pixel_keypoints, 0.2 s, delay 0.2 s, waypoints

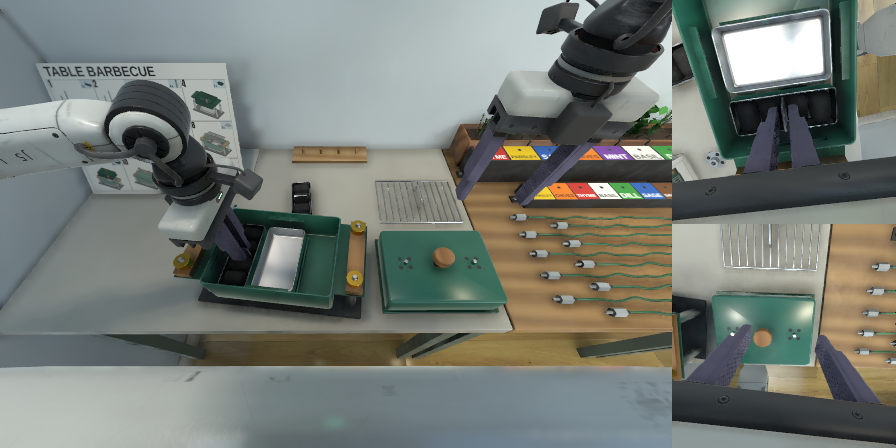R 250 -50 378, 0 57 82, 99 9 -6, 84. L -181 48 450, 1 57 82, -11 82 -57, 13. Base. Head 0 55. Camera 1294, 0 -57 -82

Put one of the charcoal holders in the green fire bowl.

R710347501622448499689455500 L373469468398545471404518480 B500500499 E499500
